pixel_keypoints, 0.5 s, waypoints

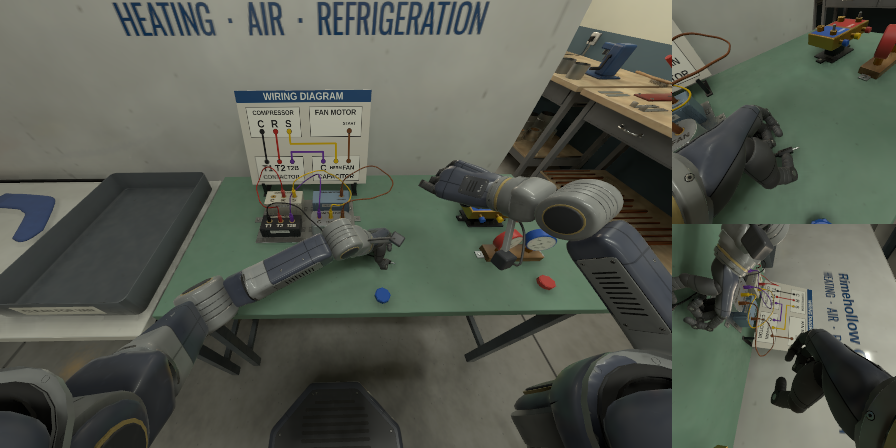R 241 -75 517, 13 -13 98, -93 -37 7, 15, tips 17 25 107, 17 68 108, 7 43 74, -10 40 66, -21 39 60. L 151 97 644, 43 71 56, -33 70 -63, 17, tips 17 -25 106, 17 -70 107, 6 -44 74, -10 -40 66, -22 -39 59. Base. Camera 570, 0 -67 -74

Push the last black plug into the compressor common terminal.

R625449500612455499594445500t500499500i500500501m500501499r500500500l500500500 L536513526549561526550550517t500495500i500505500m500500500r500500500l500500500 B500500500
